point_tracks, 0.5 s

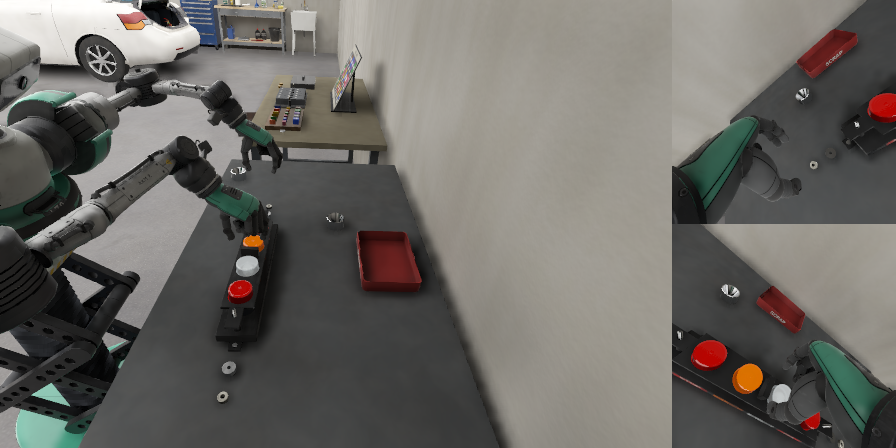R -199 24 756, -4 81 58, 100 2 5, 36, tips 15 12 125, 15 81 126, 6 44 74, -10 40 66, -21 39 60. L -219 -166 989, -5 81 59, -100 -3 -4, 58, tips 15 -10 124, 23 -83 125, 6 -83 126, -10 -41 66, -21 -39 60. Base. Camera 596, 5 -81 -58
0: (239.4, 187.1, 0.686)
1: (233.5, 233.7, 0.754)
2: (258.7, 234.0, 0.757)
3: (0.015, 0.012, 0.125)
4: (0.015, 0.081, 0.126)
5: (0.006, 0.044, 0.074)
6: (-0.010, 0.040, 0.066)
7: (-0.021, 0.039, 0.060)
10: (257.0, 126.4, 0.918)
11: (247.0, 165.8, 0.987)
12: (273.7, 166.9, 0.991)
13: (0.015, -0.010, 0.124)
14: (0.023, -0.083, 0.125)
15: (0.006, -0.083, 0.126)
16: (-0.010, -0.041, 0.066)
17: (-0.021, -0.039, 0.060)
base: (0.000, 0.000, 0.000)

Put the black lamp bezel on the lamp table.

0: (241.6, 204.1, 0.709)
1: (237.6, 247.7, 0.778)
2: (258.1, 248.0, 0.781)
3: (0.015, 0.020, 0.125)
4: (0.015, 0.073, 0.126)
5: (0.006, 0.044, 0.075)
6: (-0.010, 0.040, 0.067)
7: (-0.020, 0.039, 0.060)
10: (257.0, 126.5, 0.918)
11: (247.0, 165.9, 0.987)
12: (273.7, 166.9, 0.991)
14: (0.023, -0.084, 0.125)
16: (-0.010, -0.041, 0.067)
